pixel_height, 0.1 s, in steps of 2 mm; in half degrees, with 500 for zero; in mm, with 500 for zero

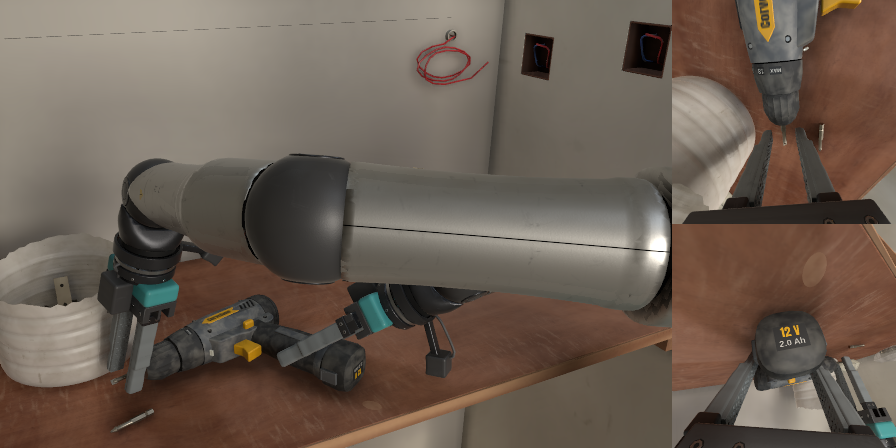R -36 452 675, -75 61 26, -51 -27 -82, 63. L -240 446 621, -27 96 3, 69 21 -69, 30. Camera 1251, 0 39 92, 100 0 0

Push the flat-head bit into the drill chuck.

R306345402500500500503 L124365406
